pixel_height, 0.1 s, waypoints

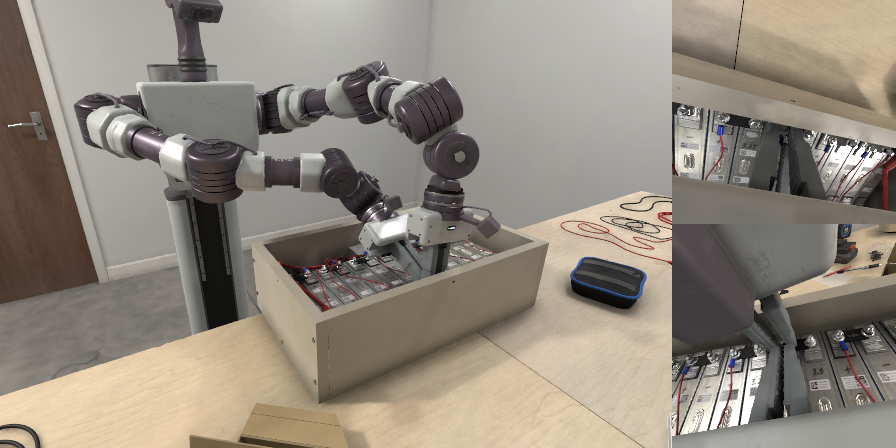R 155 336 555, 47 49 -73, -84 0 -54, 4. L 162 341 544, -7 99 -13, -85 -13 -51, 13. Camera 443, 0 38 93, 100 1 0

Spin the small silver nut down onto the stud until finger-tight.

R425282106500500500496 L430288103501502500501
